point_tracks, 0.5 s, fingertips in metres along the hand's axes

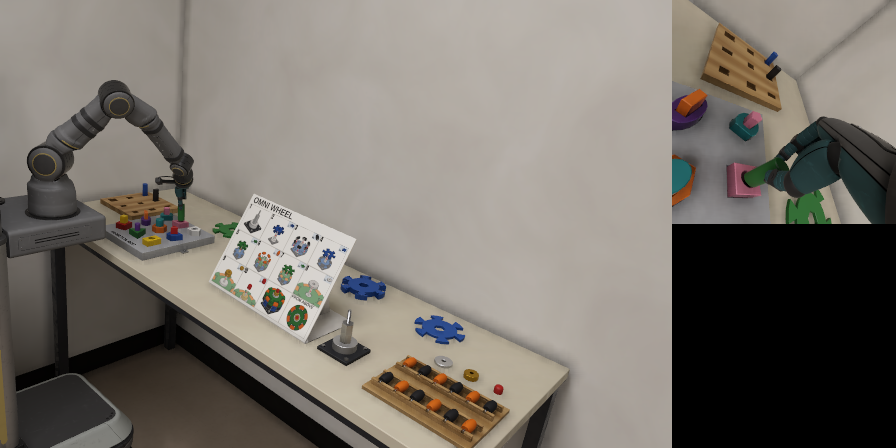R -550 -65 2051, -9 92 38, -16 -39 91, 3, tips 14 28 104, 15 48 106, 5 38 53. Base. Camera 1597, 13 -93 -33
0: (179.9, 172.7, 2.005)
1: (180.2, 206.0, 2.040)
2: (180.7, 203.6, 2.061)
3 thumb: (0.014, 0.028, 0.104)
4 index: (0.015, 0.048, 0.106)
5 middle: (0.005, 0.038, 0.053)
base: (0.000, 0.000, 0.000)

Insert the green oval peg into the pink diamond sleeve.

0: (180.1, 173.2, 2.004)
1: (179.4, 206.3, 2.041)
2: (180.8, 204.2, 2.060)
3 thumb: (0.017, 0.044, 0.098)
4 index: (0.016, 0.032, 0.099)
5 middle: (0.006, 0.037, 0.054)
